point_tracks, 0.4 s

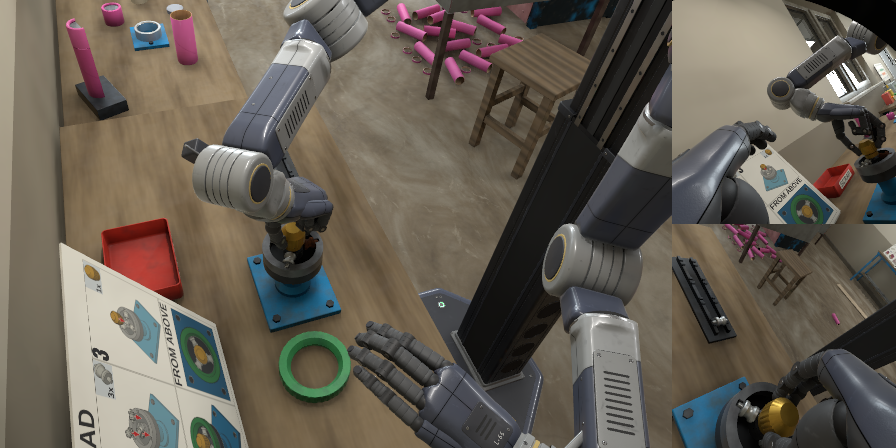R -65 15 810, -6 66 75, 62 -56 55, 28, tips 15 26 124, 24 69 125, 6 69 124, -10 43 56, -22 41 51. L 72 171 597, -57 0 82, 53 76 37, 96, tips 15 26 114, 21 -121 115, 4 -121 116, -13 -121 112, -29 -118 92. Base. Camera 761, 6 -66 -75
0: (291.7, 175.1, 0.720)
1: (280.5, 242.4, 0.797)
2: (302.0, 223.9, 0.823)
3: (0.015, 0.026, 0.124)
4: (0.024, 0.069, 0.125)
5: (0.006, 0.069, 0.124)
6: (-0.010, 0.043, 0.056)
7: (-0.022, 0.041, 0.051)
10: (487.0, 407.5, 0.498)
11: (425.0, 410.5, 0.618)
12: (373.7, 341.4, 0.576)
13: (0.015, 0.026, 0.114)
14: (0.021, -0.121, 0.115)
15: (0.004, -0.121, 0.116)
16: (-0.013, -0.121, 0.112)
17: (-0.029, -0.118, 0.092)
base: (0.000, 0.000, 0.000)

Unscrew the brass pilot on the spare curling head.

0: (292.3, 174.8, 0.720)
1: (279.6, 242.9, 0.796)
2: (303.9, 222.8, 0.824)
3: (0.016, 0.022, 0.124)
4: (0.024, 0.072, 0.125)
5: (0.006, 0.073, 0.124)
6: (-0.011, 0.042, 0.056)
7: (-0.021, 0.041, 0.052)
10: (487.5, 407.6, 0.498)
11: (425.3, 410.5, 0.618)
12: (374.1, 341.4, 0.576)
13: (0.015, 0.027, 0.114)
14: (0.022, -0.121, 0.115)
